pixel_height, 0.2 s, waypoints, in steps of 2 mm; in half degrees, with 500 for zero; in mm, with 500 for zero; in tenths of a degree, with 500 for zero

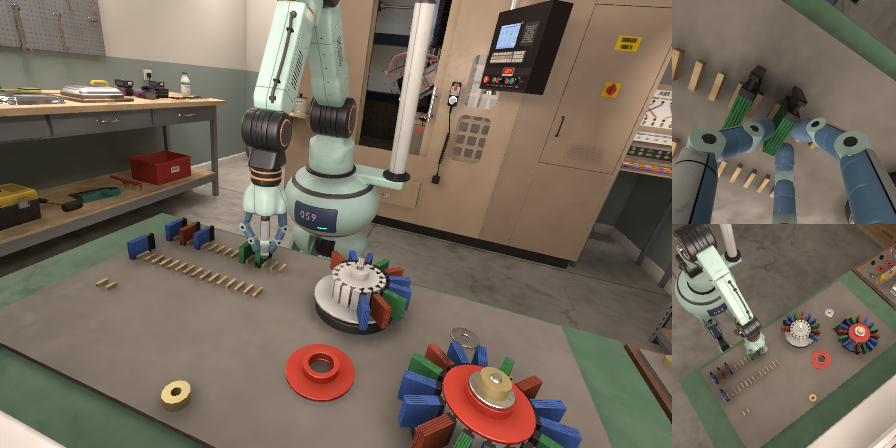R -116 356 645, 0 100 1, 94 0 -33, 17, tips 0 -18 147, 13 8 147, -13 8 147. Base. Camera 1208, 5 40 92, 99 -11 0

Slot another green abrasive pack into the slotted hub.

R264247426500500500495t500502500i498498499m503498499 B500500500
